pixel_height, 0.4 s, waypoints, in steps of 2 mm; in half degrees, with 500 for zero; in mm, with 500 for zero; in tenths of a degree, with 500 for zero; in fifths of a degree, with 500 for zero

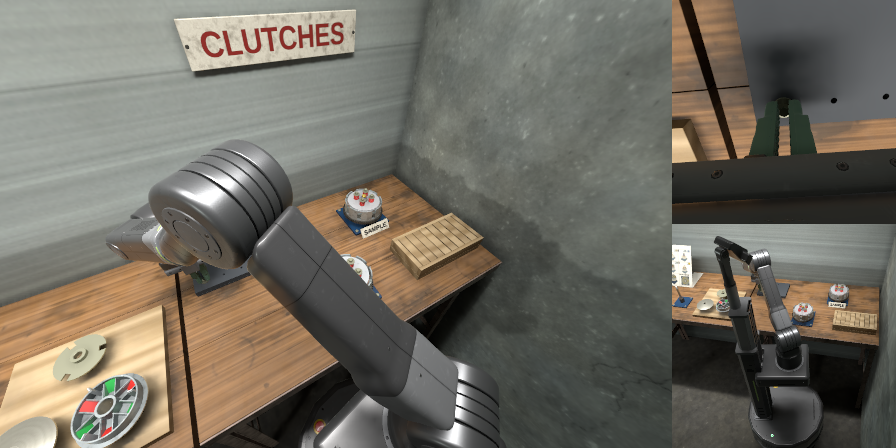R -362 583 379, 0 100 0, 88 0 48, 9. Base. Head 50 45. Camera 1476, 0 71 71, 100 0 0

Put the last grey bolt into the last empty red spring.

R200266470500463500491 B500500500
